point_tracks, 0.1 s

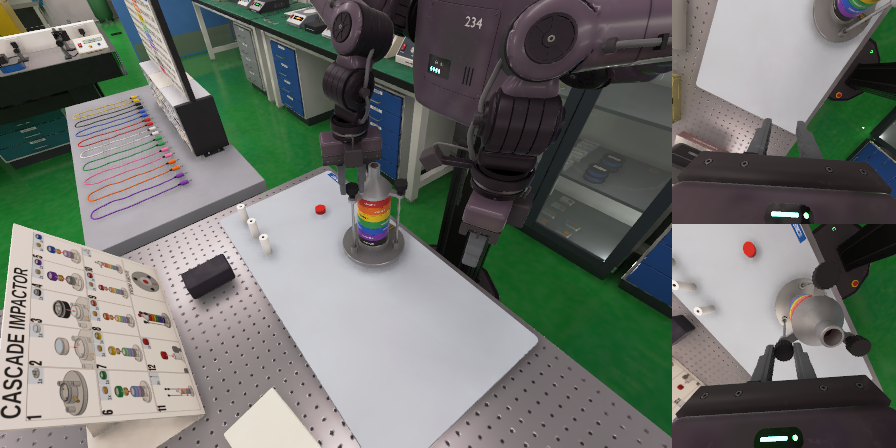R 33 -78 672, 6 71 70, 99 -12 4, 27. L 214 37 496, 7 71 70, 52 -62 58, 35. Base. Camera 652, -7 -71 -70
0: (349.1, 133.5, 0.588)
1: (339.7, 187.1, 0.671)
2: (361.9, 184.5, 0.673)
10: (495.4, 185.3, 0.412)
11: (478.6, 235.8, 0.512)
12: (469.0, 259.7, 0.480)
base: (0.000, 0.000, 0.000)

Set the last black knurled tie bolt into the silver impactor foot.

0: (349.9, 134.9, 0.589)
1: (347.0, 186.1, 0.676)
2: (356.3, 187.7, 0.670)
10: (495.5, 185.5, 0.412)
11: (478.7, 235.9, 0.512)
12: (469.0, 259.9, 0.480)
